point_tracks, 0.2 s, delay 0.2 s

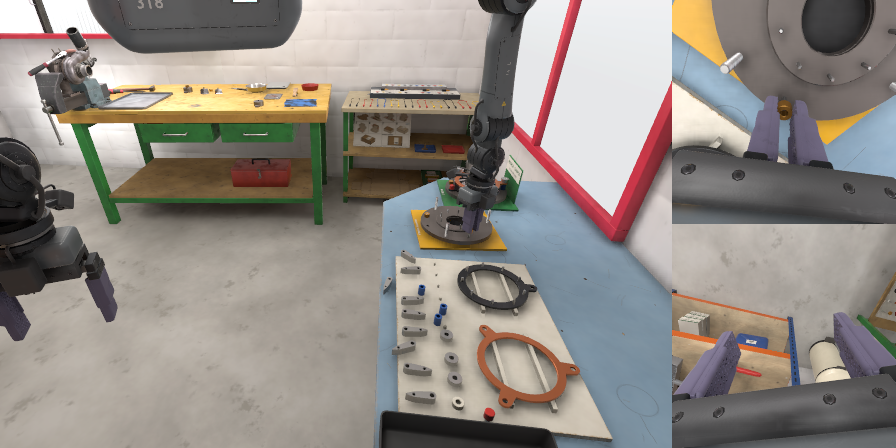R -358 124 486, 1 86 52, 95 -16 25, 94. L 379 7 1034, 1 85 52, 89 -24 38, 15. Base. Camera 613, -1 -86 -52
0: (23.9, 241.2, 0.424)
1: (13.9, 326.6, 0.472)
2: (112.1, 306.8, 0.501)
10: (478.0, 186.8, 0.972)
11: (474.4, 223.9, 1.041)
12: (465.1, 227.0, 1.027)
base: (0.000, 0.000, 0.000)

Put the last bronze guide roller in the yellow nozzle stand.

0: (23.8, 241.2, 0.424)
1: (13.9, 326.5, 0.472)
2: (112.1, 306.8, 0.501)
10: (477.4, 189.8, 0.976)
11: (471.9, 227.1, 1.042)
12: (466.6, 229.0, 1.034)
